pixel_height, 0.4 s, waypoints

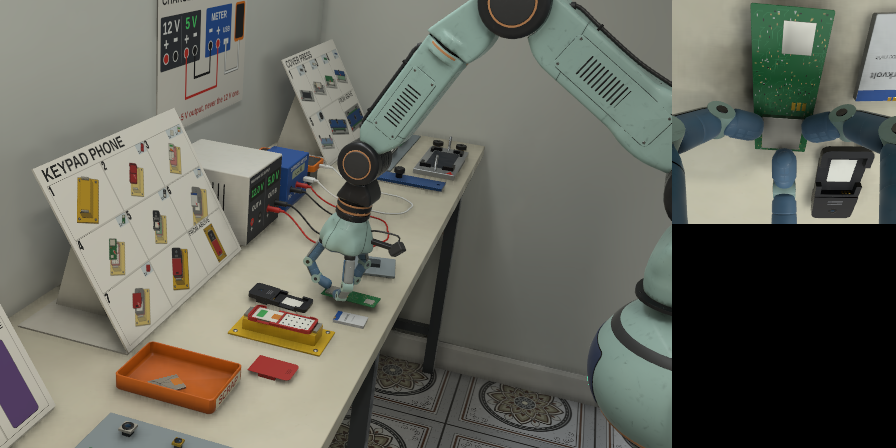R 57 639 1258, -11 99 4, -73 -6 -68, 25, tips 0 -24 133, 18 12 134, -13 8 131. Base. Camera 654, 3 38 93, 100 -9 0

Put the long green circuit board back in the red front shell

R332282033500500500499t500502498i499497498m497501501
